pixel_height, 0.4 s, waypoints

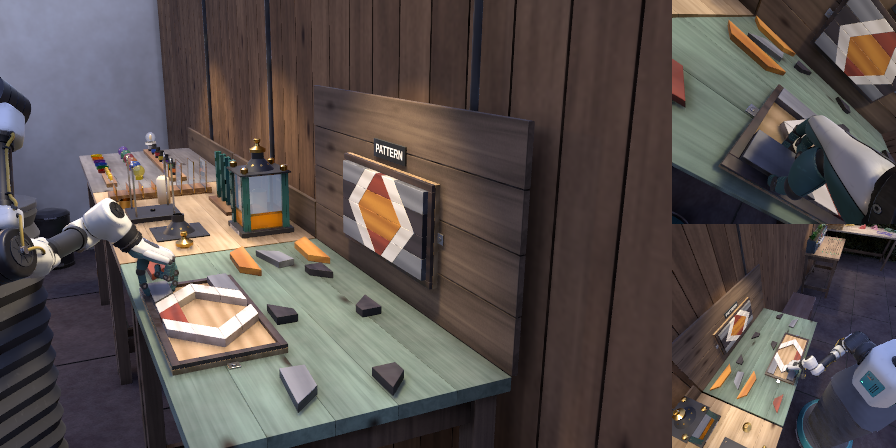R -428 584 1524, 2 100 1, 92 -2 40, 29, tips 15 16 124, 15 74 125, 6 45 63, -10 42 56, -22 41 51. Base. Camera 622, 0 27 96, 100 1 0

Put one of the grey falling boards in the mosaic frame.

R160288038501501499499t500499500i500501500m500500500r500500500l500500500 B499500500
